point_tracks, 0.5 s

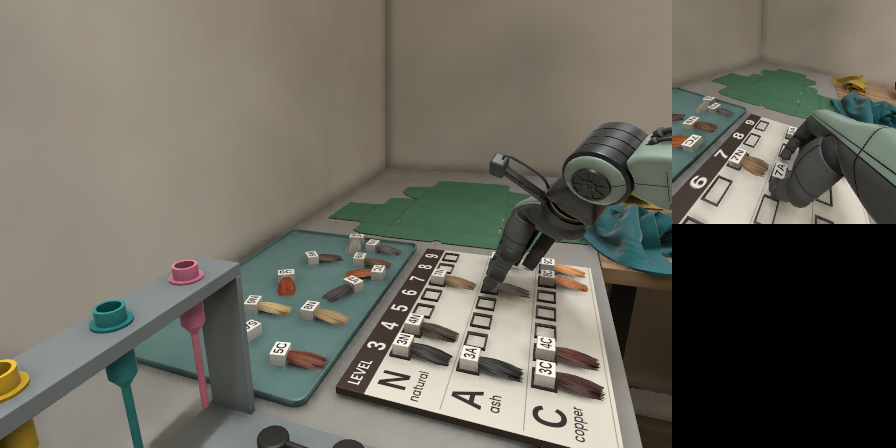R 244 74 714, -36 81 47, 42 -31 85, 19, tips 20 29 148, 20 83 150, 8 52 88, -14 49 79. Base. Camera 1149, -3 -95 -32
0: (537.6, 206.7, 0.658)
1: (491.9, 276.2, 0.697)
2: (495.2, 266.1, 0.730)
3: (0.020, 0.029, 0.148)
4: (0.020, 0.083, 0.150)
5: (0.008, 0.052, 0.088)
6: (-0.014, 0.049, 0.079)
base: (0.000, 0.000, 0.000)

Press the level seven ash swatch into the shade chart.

0: (541.1, 208.8, 0.647)
1: (493.9, 281.3, 0.673)
2: (496.9, 274.0, 0.707)
3: (0.020, 0.030, 0.148)
5: (0.008, 0.052, 0.090)
6: (-0.014, 0.049, 0.080)
